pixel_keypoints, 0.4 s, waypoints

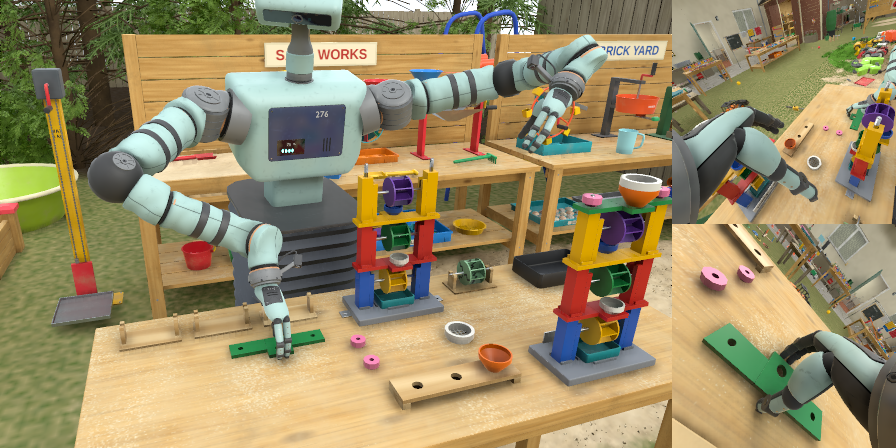R -108 231 1002, 0 94 35, 31 33 -89, 62, tips 12 0 104, 18 74 106, 3 75 105. L 371 -165 1010, -50 77 41, 21 -35 91, 81, tips 13 10 103, 18 -89 104, 3 -90 105. Base. Camera 594, 1 -93 -37

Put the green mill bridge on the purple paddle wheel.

R441595501440665493446691509t500507501i500494500m500493500 L728293499 B500500500
